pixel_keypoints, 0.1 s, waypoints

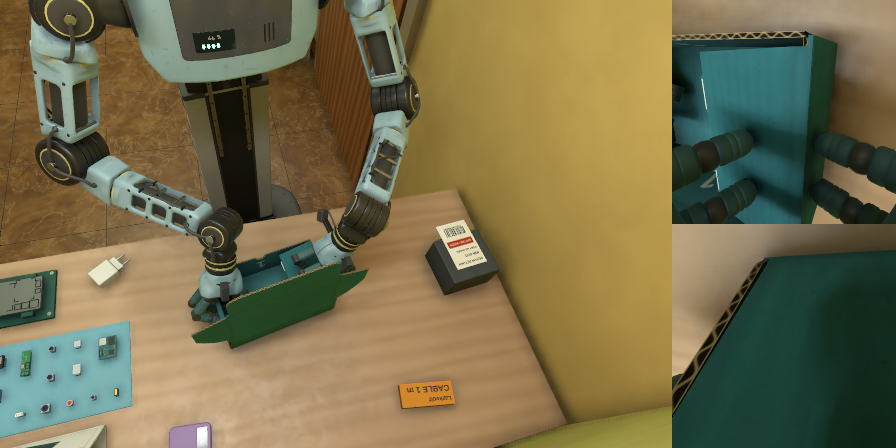R -243 203 907, -13 88 46, 91 -8 40, 4, tips 19 -10 108, 19 11 104, -19 12 105, -19 -8 110. L -47 111 935, -47 58 67, 78 -8 62, 35, tips 19 25 110, 19 -26 110, -19 -26 110, -19 26 110. Base. Camera 915, 11 -50 -86

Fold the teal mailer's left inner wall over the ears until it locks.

R385572500381643502389640499t500503498i500496498m500495496r500509493 L487541500490574514465586526t500501500i500500500m500498500r500500500 B500500500
